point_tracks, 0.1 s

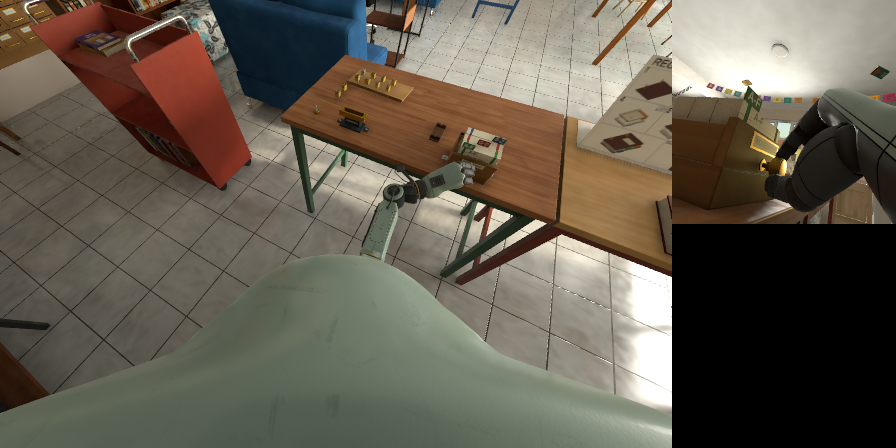R 443 -171 761, 87 -12 47, 43 -27 -86, 10, tips 21 34 148, 21 72 150, 8 54 76, -14 51 67. Base. Camera 631, 0 -49 -87
0: (442.8, 173.2, 0.704)
1: (461.5, 174.7, 0.774)
2: (469.7, 170.6, 0.748)
3: (0.021, 0.034, 0.148)
4: (0.021, 0.072, 0.150)
5: (0.008, 0.054, 0.076)
6: (-0.014, 0.051, 0.067)
base: (0.000, 0.000, 0.000)

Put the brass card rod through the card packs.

0: (442.2, 172.8, 0.709)
1: (463.3, 173.2, 0.771)
2: (468.6, 170.2, 0.754)
3: (0.023, 0.051, 0.143)
4: (0.024, 0.055, 0.144)
5: (0.008, 0.053, 0.076)
